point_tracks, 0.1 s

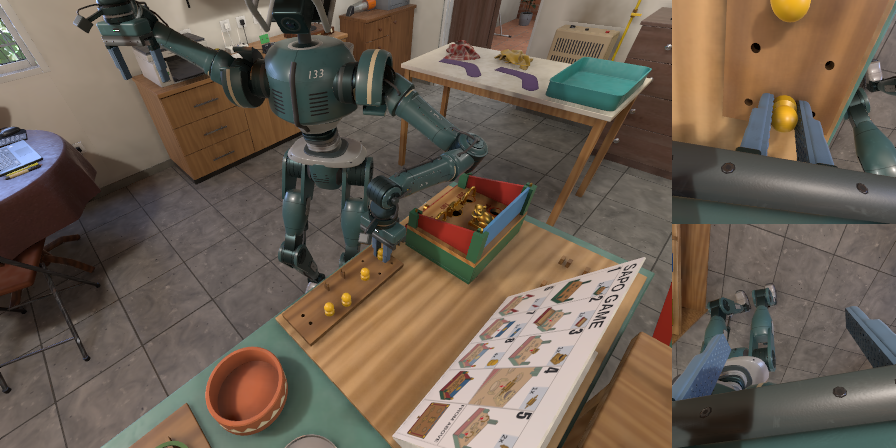R -482 -376 847, 7 73 68, -95 -16 26, 110. L 122 81 895, 7 73 68, -67 -47 57, 21. Base. Camera 712, -7 -73 -68
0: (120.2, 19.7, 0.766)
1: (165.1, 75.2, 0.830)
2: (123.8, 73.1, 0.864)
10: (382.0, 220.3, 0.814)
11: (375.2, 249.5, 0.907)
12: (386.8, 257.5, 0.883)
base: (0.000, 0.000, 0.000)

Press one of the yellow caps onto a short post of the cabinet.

0: (120.3, 19.9, 0.766)
1: (165.2, 75.3, 0.830)
2: (123.9, 73.2, 0.864)
10: (382.4, 215.4, 0.803)
11: (378.5, 247.5, 0.890)
12: (384.2, 251.4, 0.879)
